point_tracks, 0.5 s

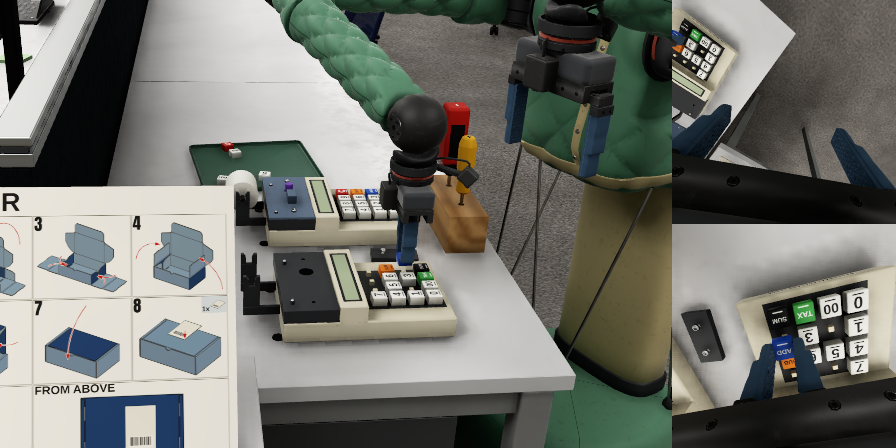R 108 41 1402, -5 90 43, 14 44 -89, 21. L 249 -88 1049, -5 90 43, 55 38 -74, 110. Base. Camera 711, 5 -90 -43
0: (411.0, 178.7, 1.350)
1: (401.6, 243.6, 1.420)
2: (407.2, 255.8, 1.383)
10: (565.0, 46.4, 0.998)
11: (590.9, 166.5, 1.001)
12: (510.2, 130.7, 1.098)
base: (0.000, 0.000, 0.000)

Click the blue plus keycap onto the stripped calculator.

0: (410.3, 188.0, 1.356)
1: (402.4, 255.3, 1.416)
2: (405.1, 261.3, 1.399)
10: (564.9, 46.5, 0.998)
11: (590.8, 166.7, 1.001)
12: (510.1, 130.9, 1.098)
